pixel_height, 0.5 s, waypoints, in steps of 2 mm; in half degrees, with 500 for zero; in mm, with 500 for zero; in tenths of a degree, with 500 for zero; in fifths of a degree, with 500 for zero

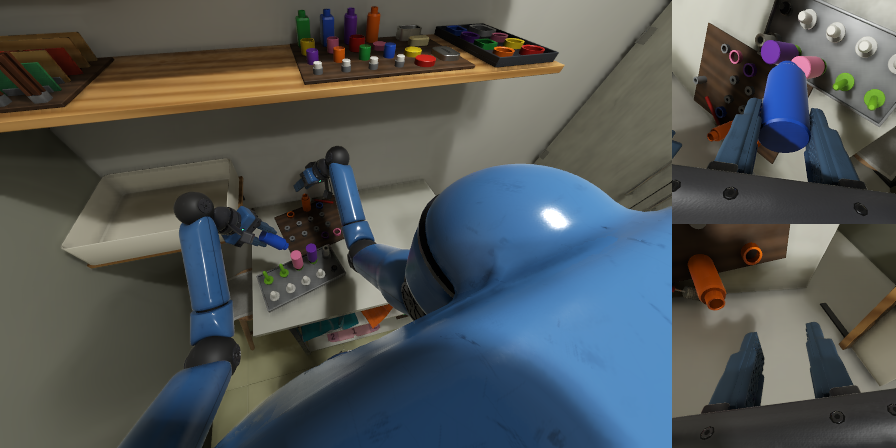R -132 601 649, -61 75 24, -68 -34 -65, 39. L -210 560 384, 45 86 26, -64 51 -58, 39. Base. Head -38 52. Camera 1638, 0 79 61, 100 0 0

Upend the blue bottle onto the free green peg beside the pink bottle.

R303188472517503462500 L272246509497503557494
